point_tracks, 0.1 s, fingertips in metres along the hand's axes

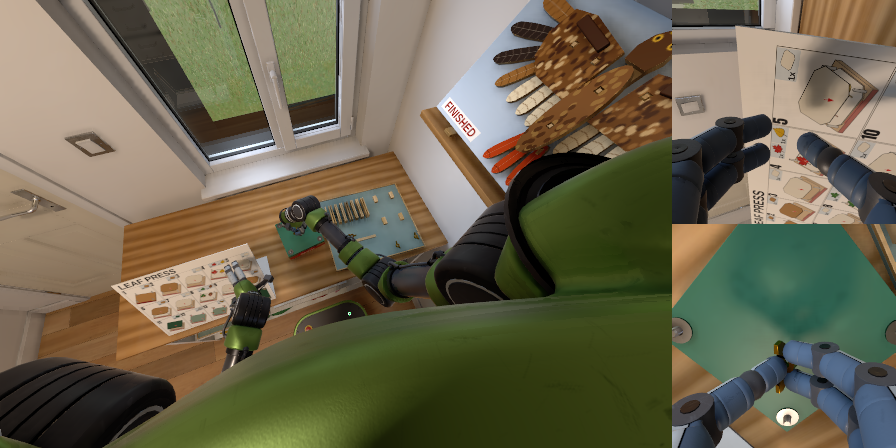R -171 28 954, -1 42 91, 97 21 -8, 0, tips 0 -7 144, 12 8 145, -12 7 146. L -327 151 726, -60 -48 64, 13 73 67, 18, tips 0 18 146, 12 -17 146, -12 -17 147. Base. Head -20 64. Camera 1771, 0 -43 -90
0: (290.1, 216.9, 0.846)
1: (292.7, 229.0, 0.955)
2: (297.2, 230.0, 0.954)
3 thumb: (0.000, -0.007, 0.144)
4 index: (0.012, 0.008, 0.145)
5 middle: (-0.012, 0.007, 0.146)
10: (247.2, 294.8, 0.650)
11: (236.6, 272.8, 0.739)
12: (231.6, 265.9, 0.714)
13 thumb: (0.000, 0.018, 0.146)
14 index: (0.012, -0.017, 0.146)
15 middle: (-0.012, -0.017, 0.147)
base: (0.000, 0.000, 0.000)
head: (-0.343, 1.125)

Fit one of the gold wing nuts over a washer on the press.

0: (277.8, 209.8, 0.846)
1: (281.1, 223.1, 0.955)
2: (285.8, 223.4, 0.955)
3 thumb: (0.000, 0.000, 0.141)
4 index: (0.012, 0.004, 0.144)
5 middle: (-0.012, 0.002, 0.144)
10: (247.2, 294.9, 0.650)
11: (236.6, 272.9, 0.739)
12: (231.6, 266.0, 0.713)
13 thumb: (0.000, 0.017, 0.145)
head: (-0.342, 1.125)
